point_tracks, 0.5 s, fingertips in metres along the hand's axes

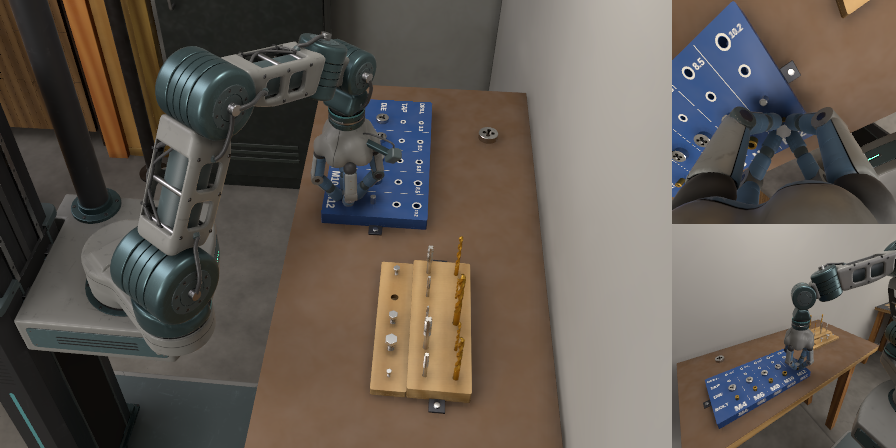R 20 -58 1366, 2 70 71, -100 8 -6, 15, tips 0 -17 157, 16 0 157, 0 17 157, -17 0 157. Base. Camera 980, -2 -70 -71
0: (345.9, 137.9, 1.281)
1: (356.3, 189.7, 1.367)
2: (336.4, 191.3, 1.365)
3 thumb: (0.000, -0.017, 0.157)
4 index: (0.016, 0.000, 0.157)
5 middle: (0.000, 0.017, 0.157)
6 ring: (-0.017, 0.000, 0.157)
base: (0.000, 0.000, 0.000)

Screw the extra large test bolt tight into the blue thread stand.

0: (345.8, 137.2, 1.281)
1: (349.4, 193.5, 1.360)
2: (343.2, 186.7, 1.372)
3 thumb: (0.000, -0.005, 0.151)
4 index: (-0.001, 0.000, 0.147)
5 middle: (0.000, -0.002, 0.147)
6 ring: (0.001, 0.000, 0.147)
